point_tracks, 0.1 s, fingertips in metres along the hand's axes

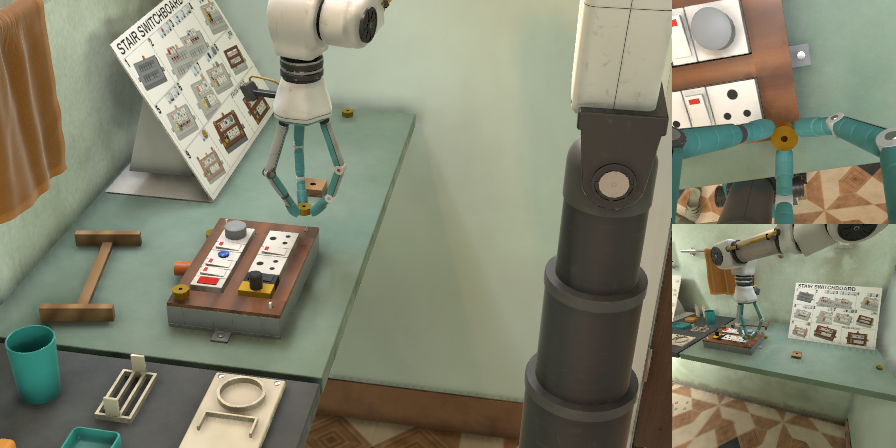R -47 -26 1462, 0 87 49, 78 -31 55, 18, tips 0 -15 199, 14 8 198, -13 8 199. Base. Camera 779, -1 -87 -49
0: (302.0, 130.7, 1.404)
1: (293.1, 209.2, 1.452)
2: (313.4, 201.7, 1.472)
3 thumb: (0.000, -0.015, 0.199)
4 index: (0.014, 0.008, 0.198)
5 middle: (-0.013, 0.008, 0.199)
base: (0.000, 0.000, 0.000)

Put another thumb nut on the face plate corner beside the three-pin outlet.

0: (303.8, 141.2, 1.411)
1: (298.9, 217.5, 1.463)
2: (311.2, 212.8, 1.476)
3 thumb: (0.000, -0.005, 0.196)
4 index: (0.000, 0.000, 0.193)
5 middle: (0.002, -0.002, 0.193)
